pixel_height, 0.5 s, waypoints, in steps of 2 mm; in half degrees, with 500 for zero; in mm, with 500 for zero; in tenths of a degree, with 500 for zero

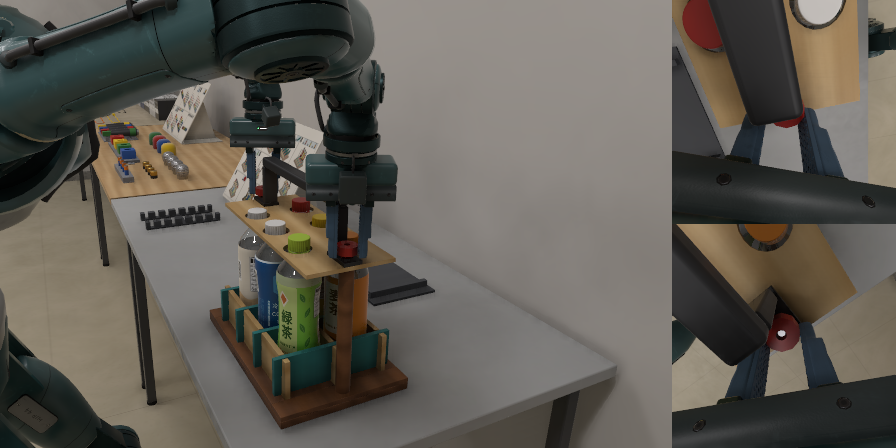R 22 273 684, 0 100 7, 100 0 5, 28. L -122 274 969, 0 100 -6, -100 0 -5, 28. Base. Camera 1262, 1 33 94, 100 -2 0

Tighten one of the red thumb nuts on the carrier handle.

R349246494500465500515 L262186494500465500515 B500500500
